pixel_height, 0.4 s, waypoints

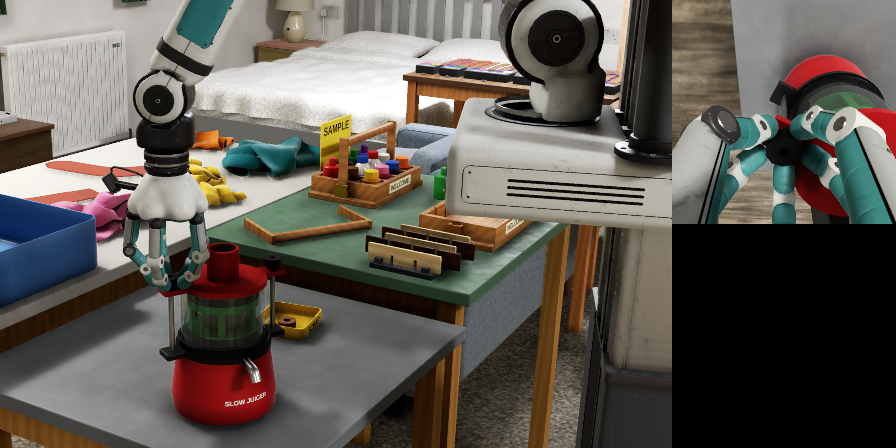R -216 494 1290, 0 100 0, 99 0 12, 27, tips 0 -21 147, 20 -6 147, 12 17 147, -13 18 146, -20 -7 147. Base. Camera 712, 1 31 95, 100 -3 0

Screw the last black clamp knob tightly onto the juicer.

R168275218500452500508t500495500i503499500m503503500r498503500l496498500 B500500500
